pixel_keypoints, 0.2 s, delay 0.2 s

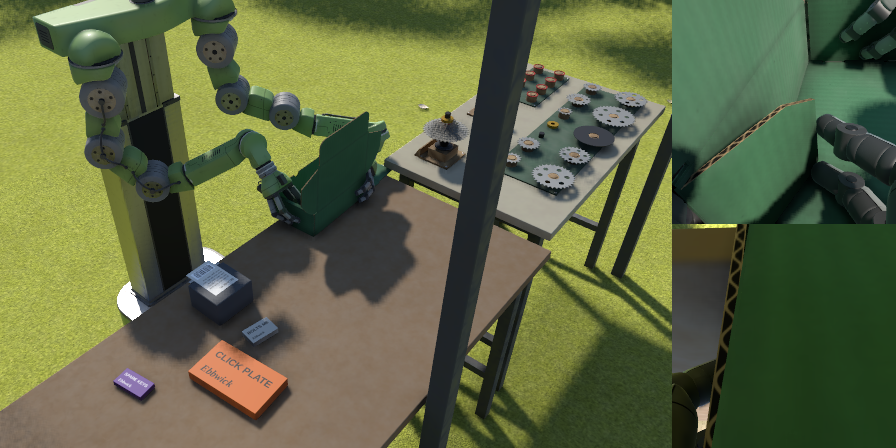R -119 -19 1906, 51 85 15, 63 -49 60, 2, tips 18 -12 145, 18 7 147, -18 8 148, -18 -10 148. L 47 -94 2005, -34 82 -46, -91 -15 39, 39, tips 18 28 147, 18 -27 146, -18 -28 146, -18 28 147. Base. Camera 2002, 1 -78 -63

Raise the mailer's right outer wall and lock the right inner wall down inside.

R438439502458492503461488500t500533476i500463473m500460471r500542470 L526413503506455502521458504t500498500i500499501m500500500r500509502 B500500500
